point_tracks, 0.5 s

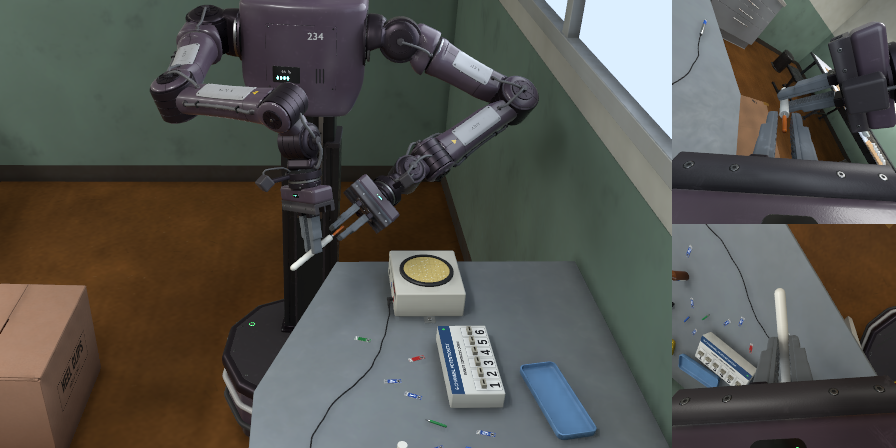R -45 44 1538, 12 97 22, -61 -10 78, 10. L 7 12 1574, -68 56 -47, -63 -77 0, 14. Base. Camera 1056, 2 -85 -52
0: (304.3, 185.4, 1.512)
1: (316.8, 246.3, 1.526)
2: (307.6, 244.4, 1.550)
10: (378.1, 196.4, 1.630)
11: (333.3, 222.5, 1.574)
12: (344.0, 235.5, 1.574)
base: (0.000, 0.000, 0.000)

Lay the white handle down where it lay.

0: (304.2, 185.4, 1.512)
1: (315.1, 246.0, 1.530)
2: (309.1, 244.7, 1.546)
10: (378.2, 196.7, 1.631)
11: (335.5, 228.5, 1.583)
12: (341.6, 229.5, 1.567)
